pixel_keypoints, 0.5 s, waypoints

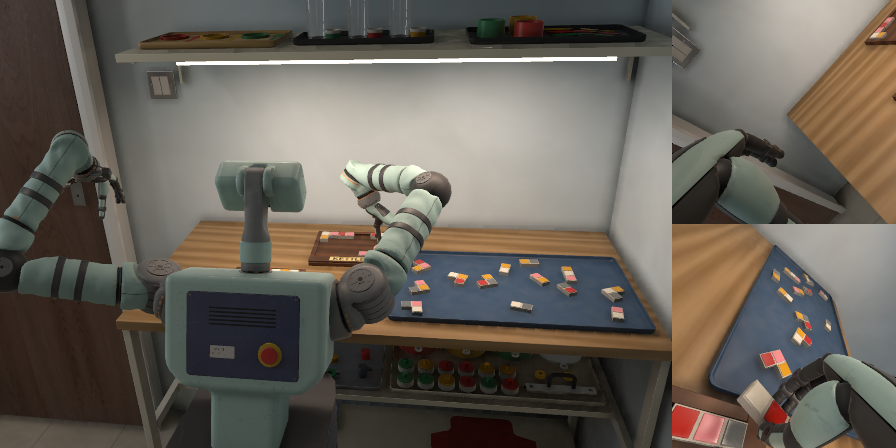R 137 49 1651, -4 89 46, 83 28 -47, 20, tips 14 22 104, 18 55 105, 3 55 106. L -552 -41 1469, 4 91 41, -15 41 -90, 81, tips 13 10 103, 18 -89 104, 3 -90 105. Base. Camera 1643, -3 -91 -41

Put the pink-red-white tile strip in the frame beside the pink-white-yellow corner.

R507458546499513539507515548t501511497i500493498m500496499 L267404500 B500500500
